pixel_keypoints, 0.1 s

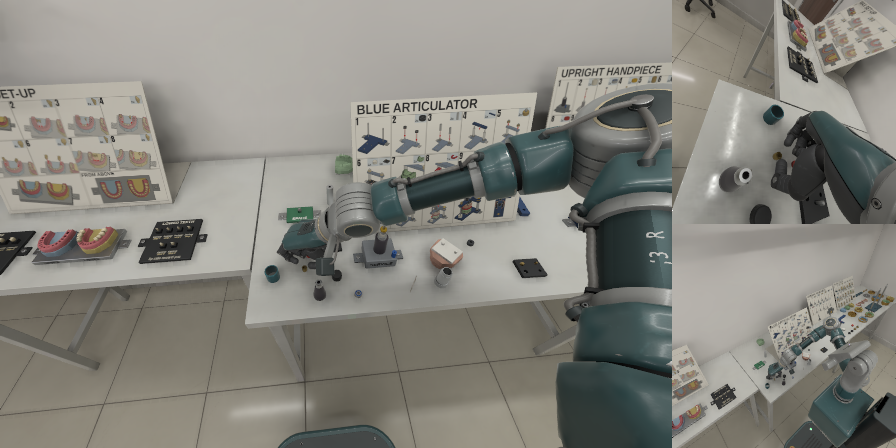R -71 91 591, 0 65 76, -95 -24 21, 11, tips 17 28 106, 17 65 108, 7 43 74, -10 40 66, -22 39 59. Base. Head -6 49. Camera 520, 0 -66 -75

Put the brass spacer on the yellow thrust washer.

R463513511t500500500i500500500m500500499r500500499l500500500 B500500500
